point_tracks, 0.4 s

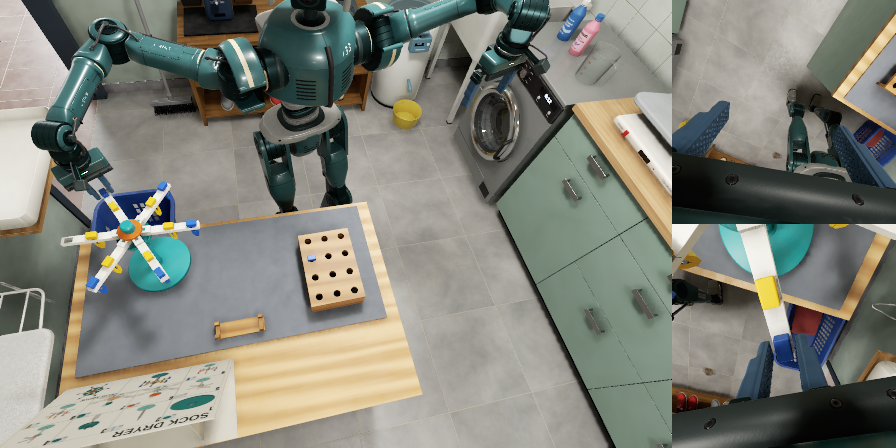R -621 -87 951, -7 49 87, -75 56 -37, 25. L 380 -332 915, -7 48 87, -87 40 -29, 110. Base. Camera 1070, 7 -49 -87
0: (76.2, 161.7, 0.846)
1: (109.8, 186.1, 0.959)
2: (93.2, 194.9, 0.943)
10: (506.3, 51.0, 0.810)
11: (463.8, 100.9, 0.896)
12: (501.9, 86.2, 0.934)
base: (0.000, 0.000, 0.000)

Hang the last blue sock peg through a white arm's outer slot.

0: (84.1, 155.5, 0.802)
1: (120.0, 180.6, 0.916)
2: (100.4, 192.9, 0.895)
